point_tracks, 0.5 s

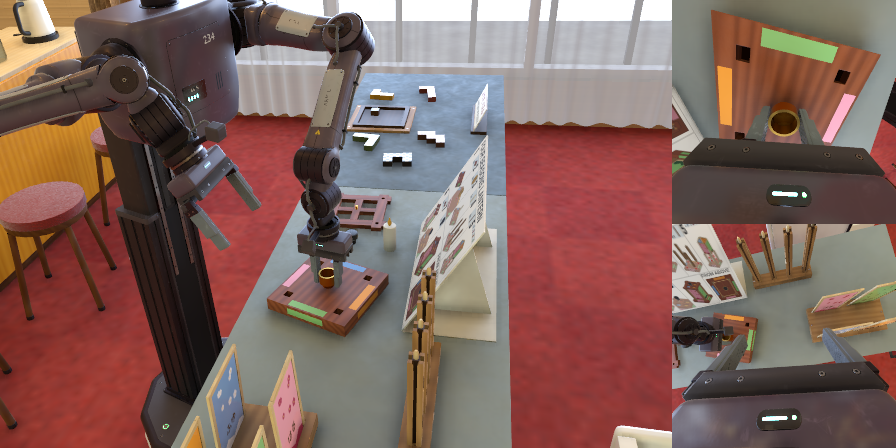R -163 -4 1029, 56 77 31, -32 54 -78, 110. L -18 122 1377, 6 84 54, -91 -17 37, 40. Base. Camera 1694, -6 -84 -54
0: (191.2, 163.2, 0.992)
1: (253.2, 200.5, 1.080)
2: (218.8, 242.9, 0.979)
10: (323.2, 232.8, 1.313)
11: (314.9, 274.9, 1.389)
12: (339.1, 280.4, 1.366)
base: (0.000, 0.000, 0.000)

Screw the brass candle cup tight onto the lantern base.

0: (191.2, 163.2, 0.992)
1: (253.2, 200.5, 1.080)
2: (218.8, 242.8, 0.979)
10: (323.1, 232.7, 1.313)
11: (326.0, 270.2, 1.400)
12: (327.9, 285.1, 1.354)
